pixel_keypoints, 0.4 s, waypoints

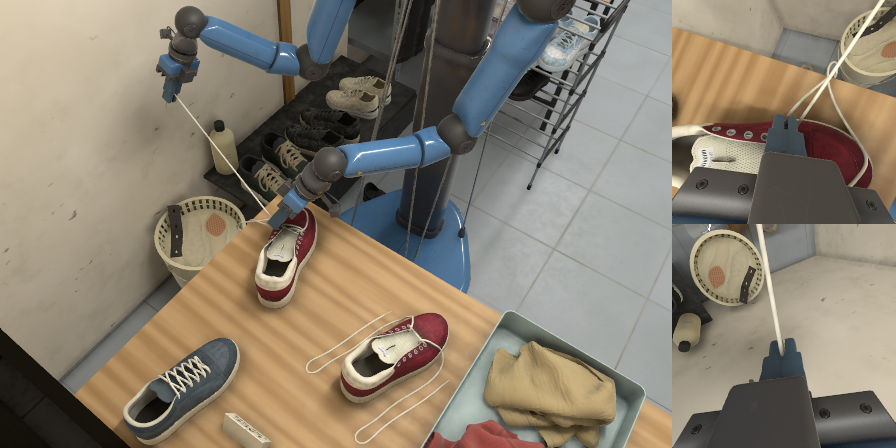R -439 -338 1538, -41 65 64, -60 35 -73, 5. L -148 -6 1418, -60 57 56, 33 -47 82, 2. Base. Camera 2039, 2 -59 -81

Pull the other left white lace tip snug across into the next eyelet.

R345252500337307498331308502 L467452500443491505436501496 B500500500
